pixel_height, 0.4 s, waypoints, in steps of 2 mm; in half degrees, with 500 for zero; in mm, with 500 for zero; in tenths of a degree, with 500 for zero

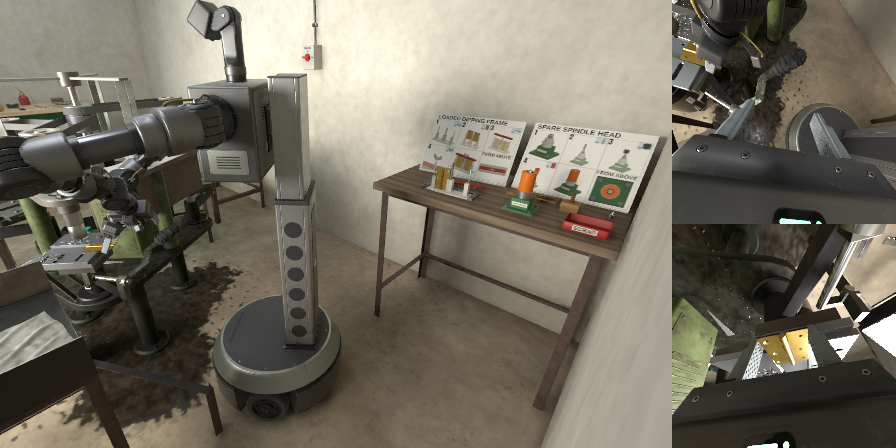R -879 664 1153, -47 88 -6, 12 0 -99, 61. L -653 505 1037, -13 74 66, 98 0 20, 78. Base. Camera 1330, 0 44 90, 100 0 0

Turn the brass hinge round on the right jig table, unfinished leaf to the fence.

R133230361500453500495 L142221413 B500500500
